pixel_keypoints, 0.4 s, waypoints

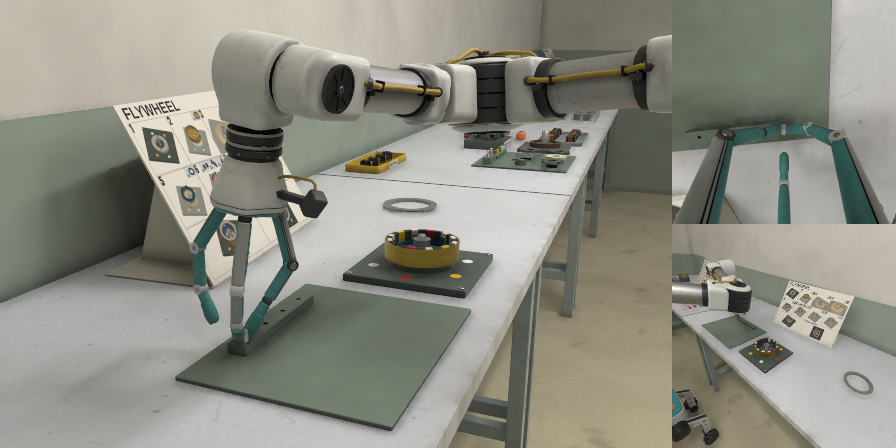R -110 117 798, -11 94 33, -87 7 -49, 28, tips 0 -11 200, 8 5 200, -34 20 199. Base. Camera 356, 0 -96 -26

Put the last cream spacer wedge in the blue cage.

R412501499422643498387650501t500501501i499498500m500500500 B500500500
